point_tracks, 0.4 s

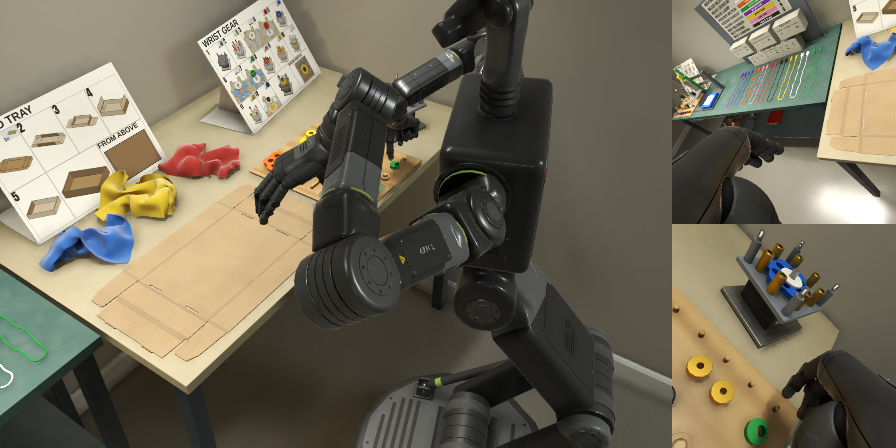R 158 -200 1804, 3 77 64, 41 -59 69, 37, tips 15 11 124, 15 82 126, 7 44 74, -10 40 66, -22 39 59. L -56 -29 1106, 3 77 63, 100 -7 4, 96, tips 15 12 123, 21 -106 124, 4 -106 125, -13 -107 122, -28 -104 102. Base. Camera 1069, -3 -77 -64
0: (396.0, 107.1, 1.727)
1: (391.0, 152.6, 1.785)
2: (398.6, 141.5, 1.824)
3: (0.015, 0.011, 0.124)
4: (0.015, 0.082, 0.126)
5: (0.007, 0.044, 0.074)
6: (-0.010, 0.040, 0.066)
7: (-0.022, 0.039, 0.059)
10: (295.2, 142.1, 1.030)
11: (336.0, 202.6, 1.109)
12: (264.2, 207.6, 1.104)
13: (0.015, 0.012, 0.123)
14: (0.021, -0.106, 0.124)
15: (0.004, -0.106, 0.125)
16: (-0.013, -0.107, 0.122)
17: (-0.028, -0.104, 0.102)
base: (0.000, 0.000, 0.000)

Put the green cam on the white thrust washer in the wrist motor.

0: (395.7, 112.1, 1.736)
1: (390.7, 157.4, 1.792)
2: (398.4, 146.3, 1.832)
3: (0.015, 0.012, 0.125)
4: (0.015, 0.080, 0.126)
7: (-0.021, 0.039, 0.059)
10: (295.4, 142.0, 1.030)
11: (336.2, 202.6, 1.109)
12: (264.4, 207.5, 1.104)
